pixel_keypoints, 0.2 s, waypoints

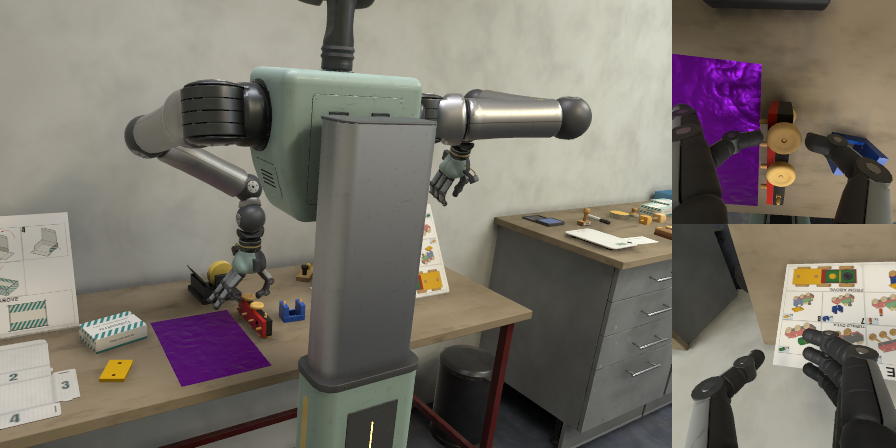R 348 -90 1618, -8 76 65, -86 27 -43, 44, tips 0 -32 145, 23 30 146, 0 30 146, -23 29 146. L -241 207 1432, -8 96 28, 85 -9 53, 43, tips 0 31 129, 23 -98 133, 0 -29 131, -23 -99 132. Base. Camera 669, 7 -96 -28

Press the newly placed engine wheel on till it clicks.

R619407500617452499603458501t500501500i500500500m500499500r500500500 L413550500423608502400613498t500500500i500495495m500499501r500496497 B500500500
